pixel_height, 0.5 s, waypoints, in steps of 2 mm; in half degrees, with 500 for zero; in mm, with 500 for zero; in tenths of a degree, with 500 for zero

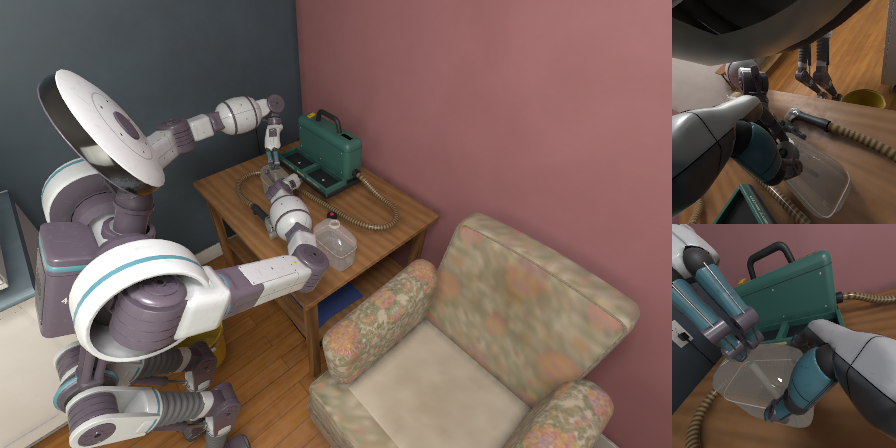R -248 986 1331, -48 61 63, 79 0 61, 94, tips 23 0 154, 29 117 157, 6 111 155. L -282 894 1371, 0 100 0, -13 0 99, 35, tips 34 -28 153, 28 -85 155, 5 -82 154. Base. Camera 1797, 0 68 73, 100 0 0

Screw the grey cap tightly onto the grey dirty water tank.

R282183405499498501507t499495500i500504500m500506500 L273162451500503500509t499505500i499494500m500493500 B500500500
